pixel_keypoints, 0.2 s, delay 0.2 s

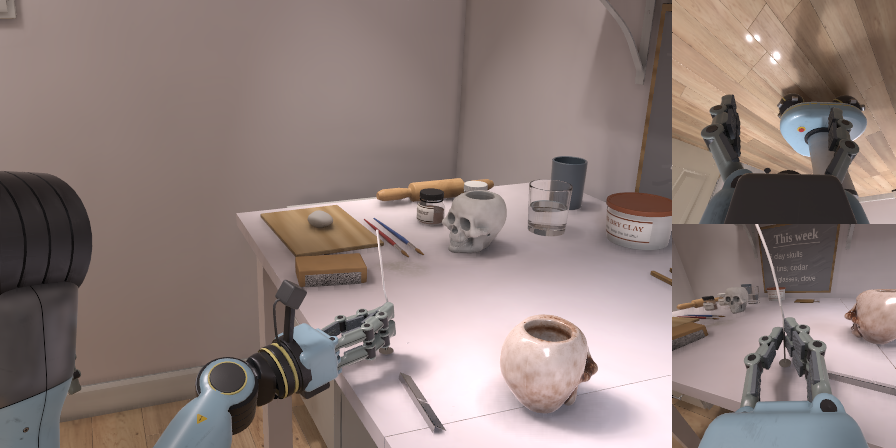R 62 120 904, 80 -31 51, 59 27 -77, 2. L -493 272 1204, -6 97 22, 90 15 -41, 104. Camera 1222, 0 -94 -33

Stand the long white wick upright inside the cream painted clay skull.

R470703503543641501552649505 L210637500
